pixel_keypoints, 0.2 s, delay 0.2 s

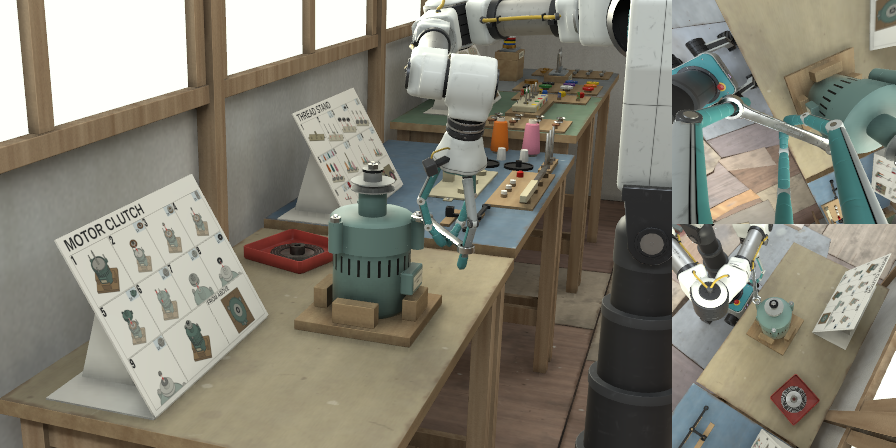R 186 29 1601, -8 85 53, -29 -52 80, 37, tips 0 -64 200, 5 3 199, -5 2 199. Base. Camera 696, 1 -96 -29

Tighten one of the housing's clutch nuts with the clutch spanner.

R614431502608533507600513499t500501500i496499499m508499498 B500500500
